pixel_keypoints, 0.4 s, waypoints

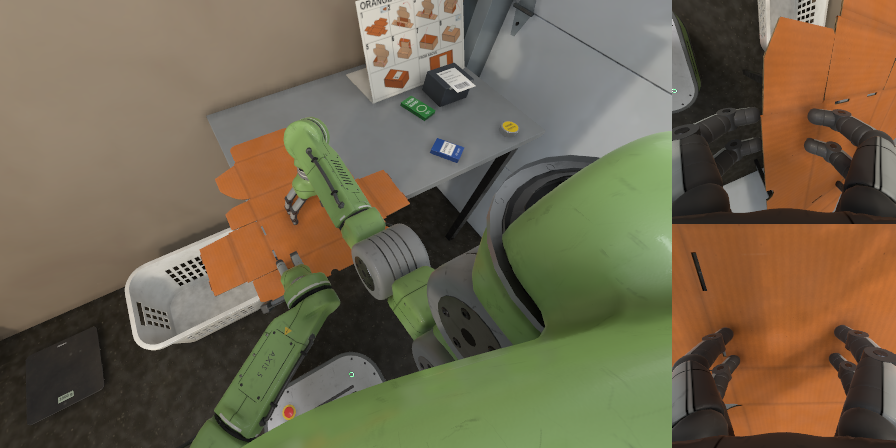R -61 -48 842, -1 50 87, -88 40 -24, 113, tips 19 -65 147, 18 64 146, -18 64 147, -18 -64 146. L -99 142 756, -23 6 97, -41 -91 -4, 46, tips 18 31 131, 18 -31 130, -18 -31 130, -18 31 130. Base. Camera 1516, 0 -51 -86

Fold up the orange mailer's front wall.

R475438516497465512457492515t500501499i500500501m500500500r500500500 L457566479447542484460583480t500500500i500500500m500500500r500500500 B500500500
